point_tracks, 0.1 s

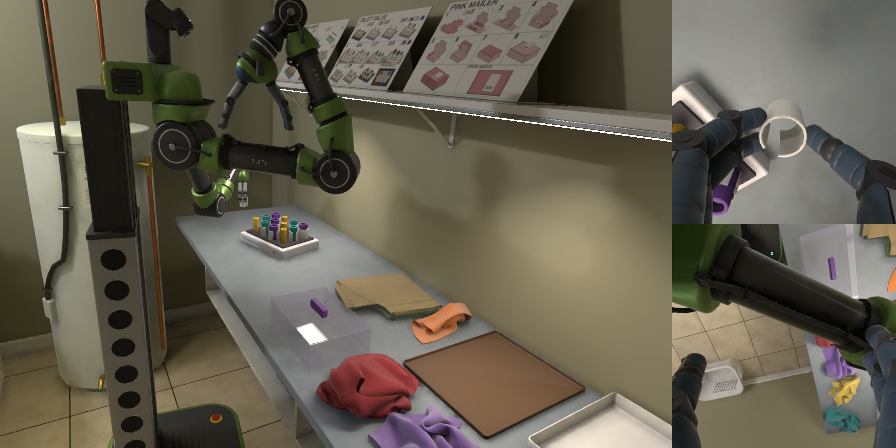R -179 -229 1002, -6 95 31, 94 -6 34, 126, tips 0 -75 146, 12 74 147, -12 74 147. L -444 -126 2123, -5 95 32, -10 -32 94, 30, tips 0 24 145, 12 -22 146, -12 -22 146. Base. Camera 1590, 5 -95 -32
0: (255.9, 65.7, 0.964)
1: (222.9, 121.2, 0.977)
2: (287.3, 122.5, 1.027)
3: (0.000, -0.075, 0.146)
4: (0.012, 0.074, 0.147)
5: (-0.012, 0.074, 0.147)
10: (242.1, 172.3, 2.084)
11: (243.0, 195.5, 2.146)
12: (242.0, 198.2, 2.099)
13: (0.000, 0.024, 0.145)
14: (0.012, -0.022, 0.146)
15: (-0.012, -0.022, 0.146)
base: (0.000, 0.000, 0.000)

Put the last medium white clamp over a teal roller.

0: (255.8, 65.7, 0.964)
1: (222.8, 121.2, 0.977)
2: (287.3, 122.4, 1.027)
10: (250.5, 173.3, 2.043)
11: (251.3, 197.5, 2.097)
12: (250.4, 199.4, 2.064)
13: (0.000, 0.014, 0.142)
14: (0.012, -0.014, 0.144)
15: (-0.012, -0.013, 0.144)
